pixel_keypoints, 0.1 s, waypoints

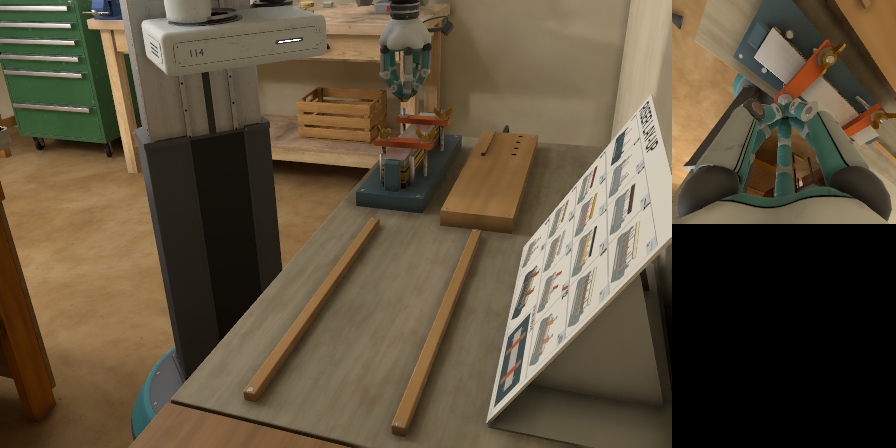R 148 -285 1397, 6 90 44, -56 39 -73, 10, tips 0 -10 146, 11 -3 147, 8 13 147, -8 12 146, -11 -3 147. Camera 491, -5 -90 -44

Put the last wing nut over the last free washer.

R566218503569301500565305506t500503499i496503497m496494497r502496498l505503497
